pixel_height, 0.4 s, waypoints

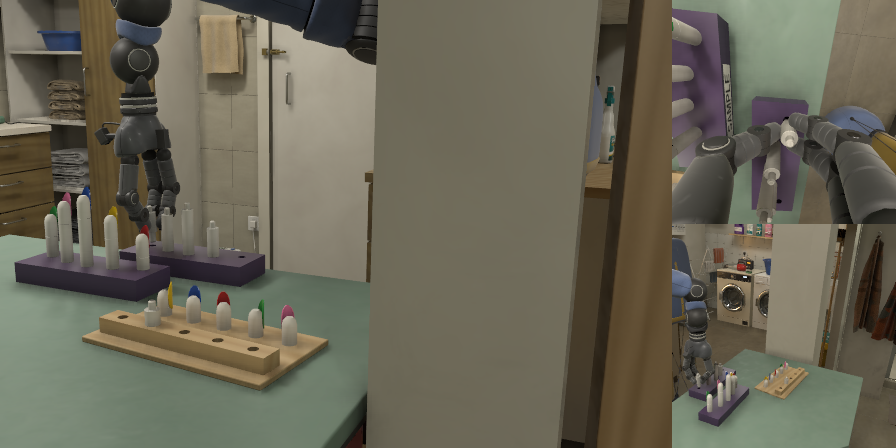R -315 259 1174, 4 100 1, 35 -2 94, 5, tips 0 -14 176, 15 15 178, -15 13 178. Camera 341, 0 22 98, 100 -2 0

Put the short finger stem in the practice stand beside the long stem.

R149219080505500509495t500506497i500493498m500497499
